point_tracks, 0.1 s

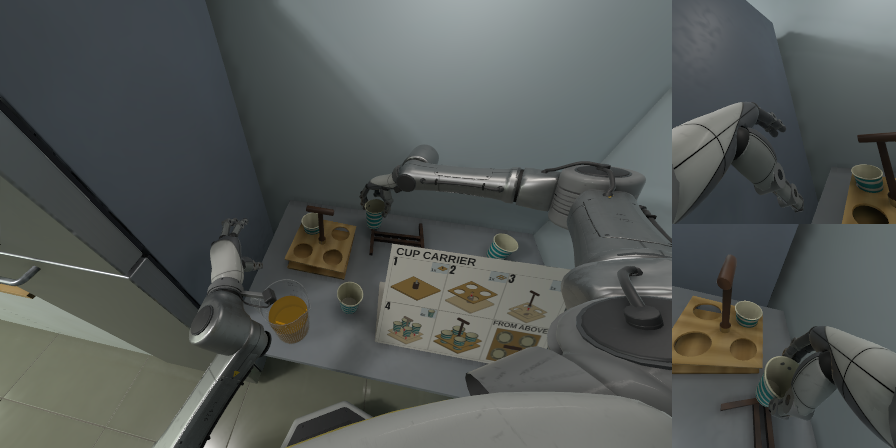R 131 -49 861, -2 76 65, -74 -45 50, 55, tips 13 16 134, 25 86 135, 7 87 135, -11 45 64. L -212 51 641, 10 -12 99, 41 91 6, 99, tips 9 7 134, 26 -108 135, 7 -109 135, -11 -44 71. Base. Head -17 49. Camera 768, 0 -66 -75
0: (378.8, 177.0, 0.783)
1: (383.4, 213.2, 0.842)
2: (365.2, 203.8, 0.880)
3: (0.013, 0.016, 0.134)
4: (0.025, 0.086, 0.135)
5: (0.007, 0.087, 0.135)
6: (-0.011, 0.045, 0.064)
10: (224.6, 254.8, 0.522)
11: (260.3, 264.8, 0.644)
12: (239.5, 221.6, 0.637)
13: (0.009, 0.007, 0.134)
14: (0.026, -0.108, 0.135)
15: (0.007, -0.109, 0.135)
16: (-0.011, -0.044, 0.071)
base: (0.000, 0.000, 0.000)
head: (-0.299, 0.850)

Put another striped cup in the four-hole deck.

0: (361.8, 175.6, 0.779)
1: (364.8, 211.4, 0.841)
2: (351.7, 202.9, 0.874)
3: (0.011, 0.018, 0.134)
4: (0.026, 0.082, 0.134)
5: (0.007, 0.084, 0.135)
6: (-0.011, 0.044, 0.065)
10: (224.6, 254.8, 0.522)
11: (260.3, 264.9, 0.645)
12: (239.5, 221.6, 0.637)
15: (0.006, -0.110, 0.135)
